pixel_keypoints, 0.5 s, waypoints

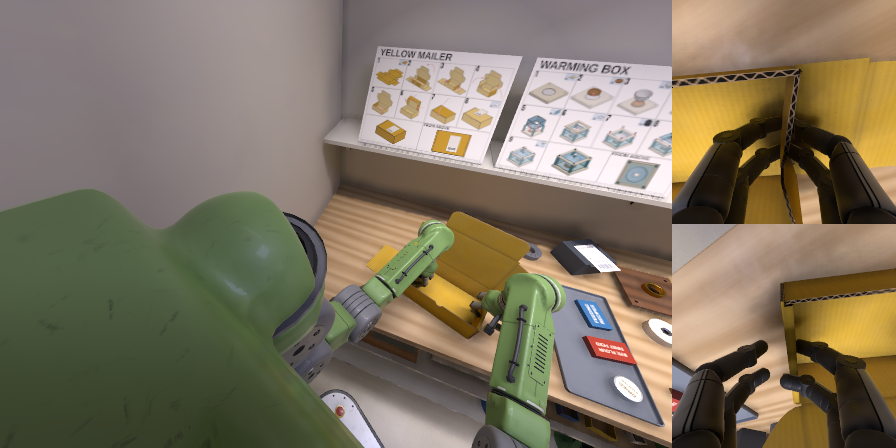R 456 272 672, 20 51 84, -69 -54 49, 27, tips 18 -25 147, 18 18 146, -18 3 134, -18 -25 147. L 289 195 815, 5 64 77, -67 -55 50, 0, tips 19 5 145, 18 -7 144, -18 -5 145, -18 8 146. Base. Head 54 46. Camera 743, 0 -69 -72

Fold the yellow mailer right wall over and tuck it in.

R663610572647638556639629538t500500500i500479489m500561511r500500500 L587553501576576500581581500t499474484i501542462m501538471r501461472 B500500500
